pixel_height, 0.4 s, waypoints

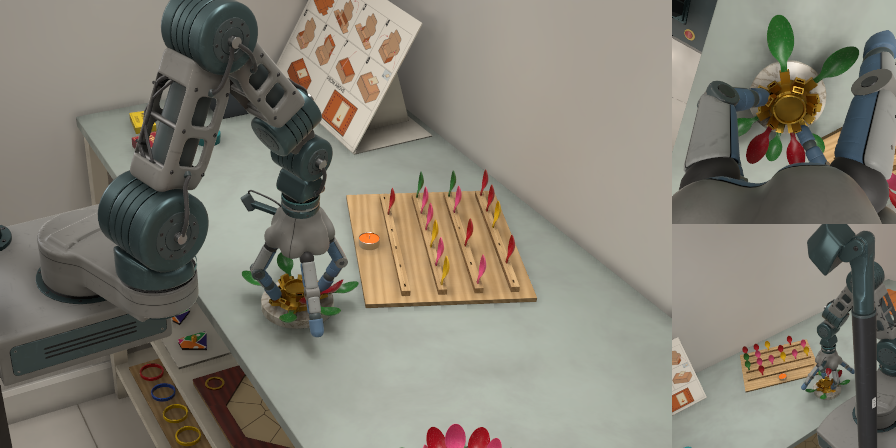R -47 1036 1471, -2 100 8, 96 0 27, 59, tips 0 -38 156, 117 0 144, 0 39 157, -117 0 144. Base. Camera 1085, 1 53 85, 100 -1 0

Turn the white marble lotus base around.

R296285050500539500484t500516495i489500508m500475491r511500508 B500500500
